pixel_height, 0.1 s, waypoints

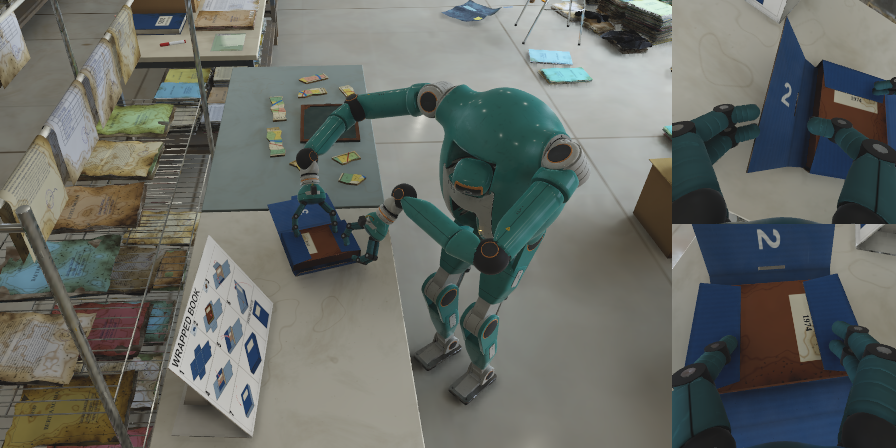R -71 1226 1434, 12 67 -74, -97 -7 -22, 105, tips 0 -62 145, 12 60 147, -12 60 147. L 34 1180 1278, -65 74 -19, -44 -16 88, 47, tips 0 32 129, 12 -31 130, -12 -32 131. Base. Camera 1277, 0 64 77, 100 1 0

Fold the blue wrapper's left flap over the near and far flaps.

R315232036501500502486t500508502i500500500m500494501 L347233124503515504497t500500501i500500500m500507497 B500500500
